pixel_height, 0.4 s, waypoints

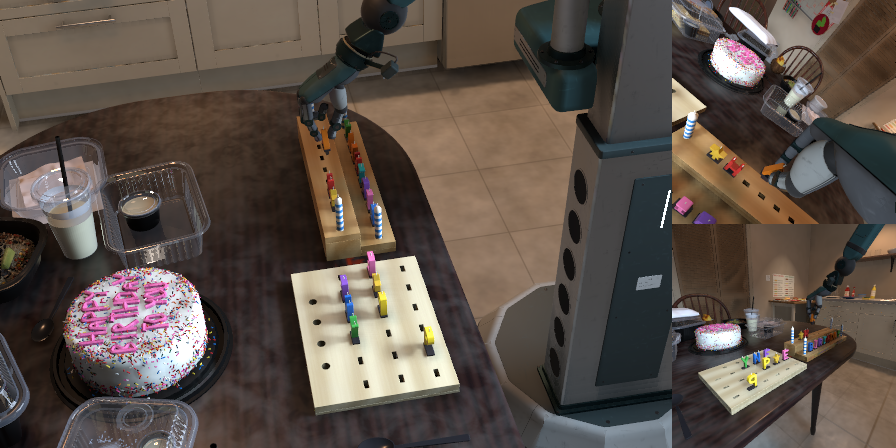R -69 863 1305, 0 100 -3, -99 -1 -15, 0, tips 15 35 124, 16 57 126, 7 43 72. Base. Camera 1016, -4 63 77, 100 6 0

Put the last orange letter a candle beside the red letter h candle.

R325154112499501501500t500502500i500498499m500500500
